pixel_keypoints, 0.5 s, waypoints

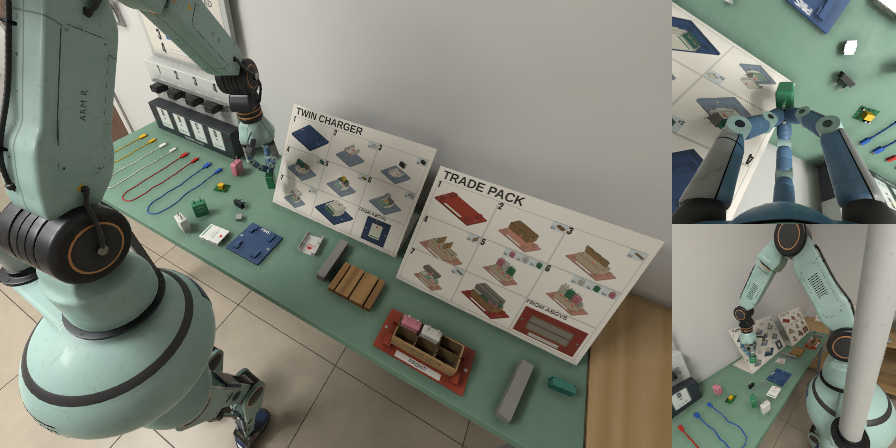R -191 -164 893, 11 65 75, -87 -30 39, 0, tips 0 -8 146, 8 4 146, -7 4 146. Base. Camera 1537, 2 -68 -73

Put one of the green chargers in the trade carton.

R431418346445483348442476357t500504498i495496497m505497497 B500500500
